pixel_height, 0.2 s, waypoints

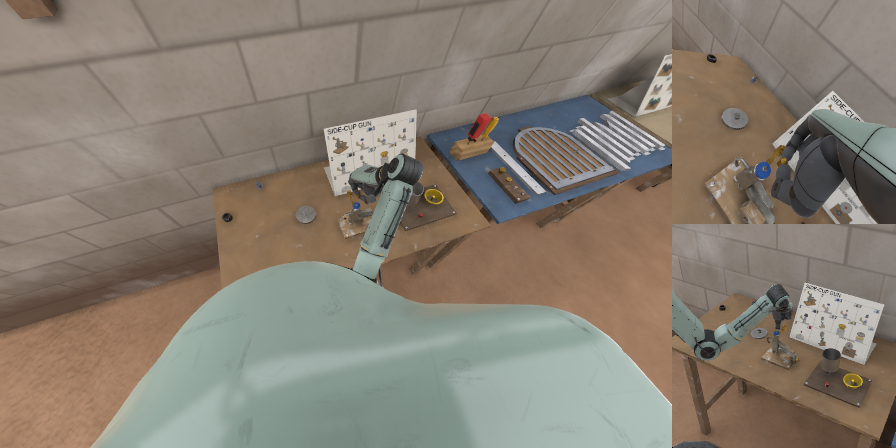R 90 666 496, 0 100 0, -60 0 80, 1, tips 23 41 128, 24 68 130, 8 54 76, -14 52 68. Base. Camera 863, 0 87 49, 100 0 0

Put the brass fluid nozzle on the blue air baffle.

R359196195500500500499t500505498i500496498m500500500r500500499
